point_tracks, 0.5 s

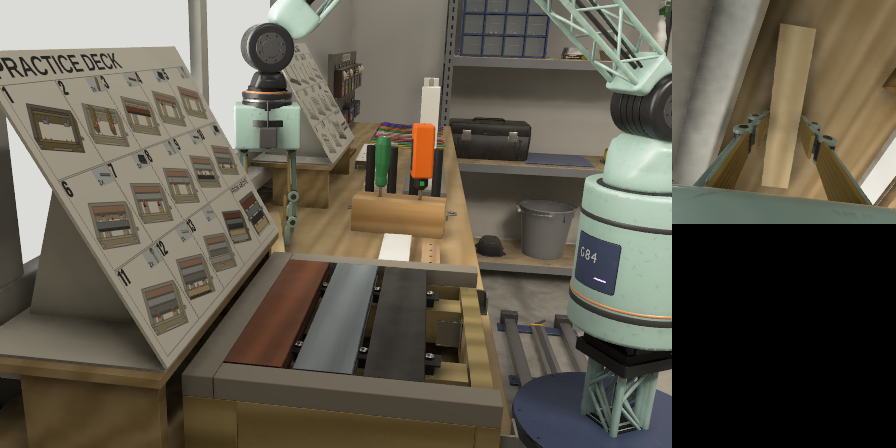R -130 13 1224, -2 96 28, 99 -1 13, 56. Base. Camera 388, 3 -96 -28
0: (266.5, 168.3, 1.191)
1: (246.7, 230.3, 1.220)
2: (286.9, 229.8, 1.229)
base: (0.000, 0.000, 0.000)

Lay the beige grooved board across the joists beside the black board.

0: (268.7, 154.5, 1.177)
1: (251.2, 217.5, 1.207)
2: (286.6, 217.2, 1.215)
